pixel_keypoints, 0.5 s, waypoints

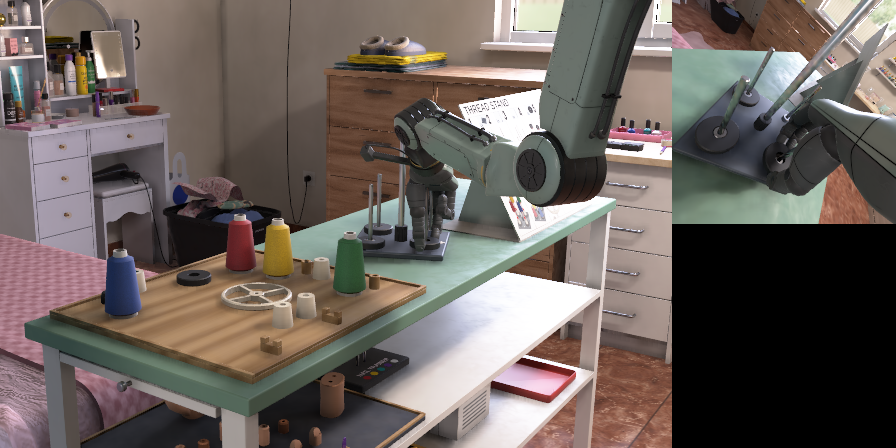R 169 22 1641, 1 97 26, 35 -25 90, 49, tips 19 17 149, 31 85 150, 8 85 150, -13 52 68. Base. Camera 464, 1 -97 -25

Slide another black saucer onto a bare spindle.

R589426501583527499592511502t500496500i500504500m500504500r500500500 B500500500
